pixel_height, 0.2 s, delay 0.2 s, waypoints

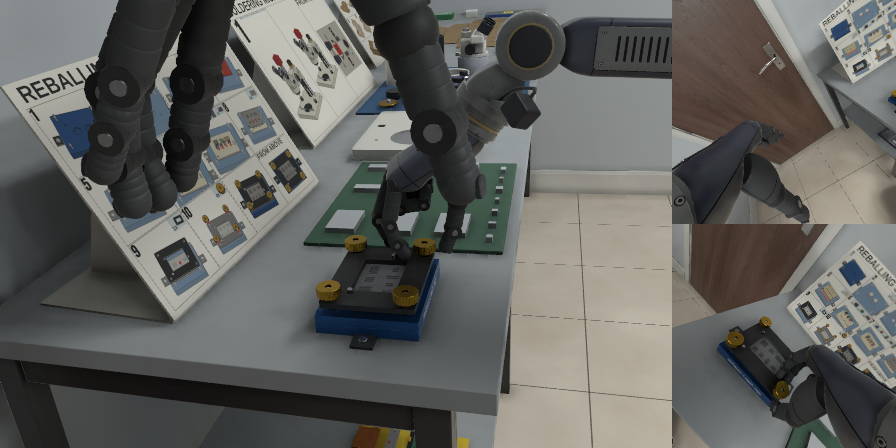R 67 342 685, 0 100 1, -100 0 4, 32, tips 15 24 125, 24 70 125, 7 71 125, -9 40 64, -21 39 59. L -20 88 247, 0 100 0, 96 0 -29, 96, tips 15 12 123, 21 -106 124, 4 -106 125, -13 -107 122, -28 -104 102. Base. Camera 390, -4 41 91, 100 9 0

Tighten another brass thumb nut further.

R418232063499500500498t500500500i499499500m500498500r499500502l500500501 L304169302 B500500500
